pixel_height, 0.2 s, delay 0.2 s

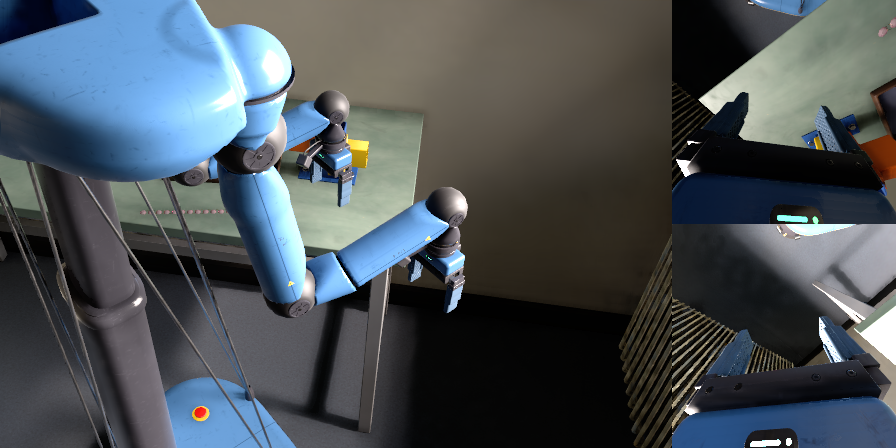R 226 1115 994, 0 100 0, -62 0 79, 94. L 16 1116 1302, 0 100 0, -62 0 79, 94. Base. Camera 1237, 2 69 73, 100 -3 0

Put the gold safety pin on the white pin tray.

R430295102 L328194101 B500500500
